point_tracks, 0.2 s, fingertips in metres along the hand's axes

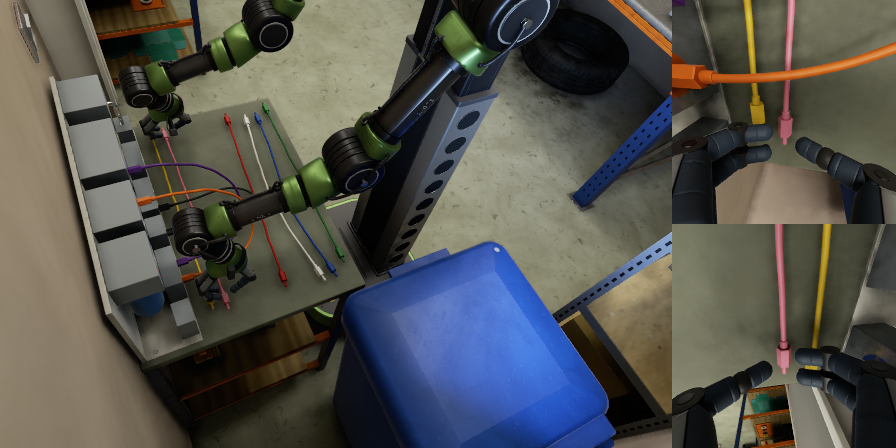R -487 -262 1344, -34 38 86, -84 29 -46, 22, tips 0 -20 130, 12 19 130, -12 19 131. L -260 164 1107, -18 71 68, 89 -16 42, 21, tips 0 20 130, 12 -19 130, -12 -19 131. Base. Camera 1084, 14 -52 -84
0: (165.5, 106.6, 1.240)
1: (171.6, 129.9, 1.353)
2: (156.9, 132.8, 1.334)
3 thumb: (0.000, -0.020, 0.130)
4 index: (0.012, 0.019, 0.130)
5 middle: (-0.012, 0.019, 0.131)
10: (225.9, 258.9, 1.026)
11: (233.1, 290.7, 1.115)
12: (215.6, 294.7, 1.098)
13 thumb: (0.000, 0.020, 0.130)
14 index: (0.012, -0.019, 0.130)
15 middle: (-0.012, -0.019, 0.131)
base: (0.000, 0.000, 0.000)

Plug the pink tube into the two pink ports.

0: (166.3, 112.8, 1.257)
1: (173.5, 135.3, 1.370)
2: (159.1, 138.8, 1.352)
10: (224.9, 262.4, 1.044)
11: (234.5, 292.8, 1.135)
12: (217.0, 296.8, 1.120)
15 middle: (-0.012, -0.019, 0.130)
